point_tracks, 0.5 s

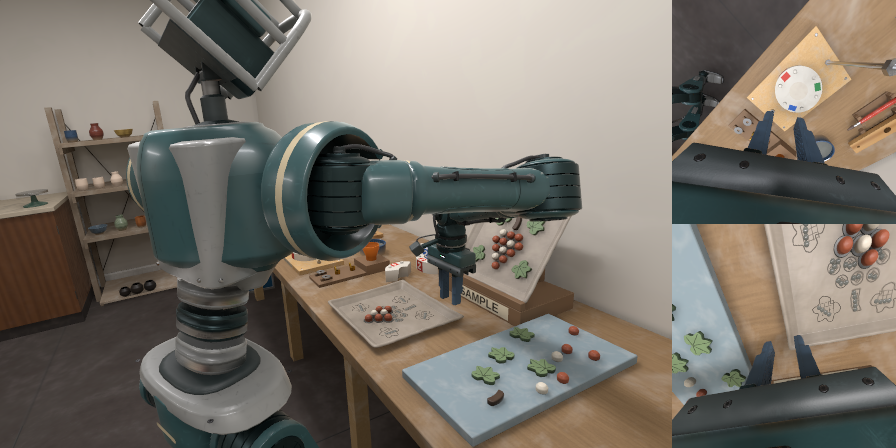R 270 170 935, 7 96 28, -45 -22 87, 29. L -135 -68 1404, 9 96 27, 52 -28 80, 30. Base. Camera 528, -8 -96 -27
0: (449.7, 247.3, 0.901)
1: (456.7, 299.1, 0.914)
2: (442.2, 291.2, 0.956)
10: (293.0, 170.2, 1.371)
11: (301.2, 202.2, 1.424)
12: (292.7, 205.6, 1.383)
base: (0.000, 0.000, 0.000)

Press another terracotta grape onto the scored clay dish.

0: (515.4, 256.3, 0.818)
1: (522.7, 312.9, 0.831)
2: (503.0, 303.9, 0.873)
10: (293.0, 170.2, 1.371)
11: (301.2, 202.2, 1.424)
12: (292.7, 205.6, 1.384)
